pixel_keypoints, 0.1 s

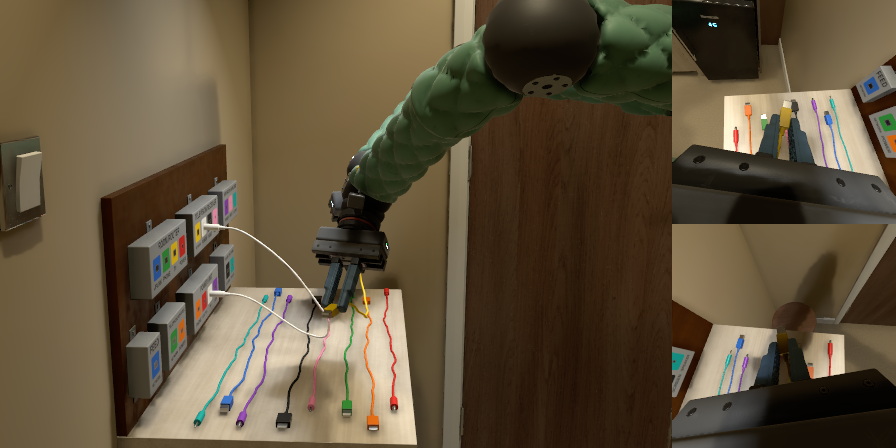R 27 15 1619, -18 56 81, 97 -5 26, 14. L -1 119 1121, -26 83 -50, -93 -7 36, 14. Base. Camera 1300, 0 -98 -20

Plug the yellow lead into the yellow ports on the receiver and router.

R533457472513507472522506471 L531506495501601497513604499 B500500500
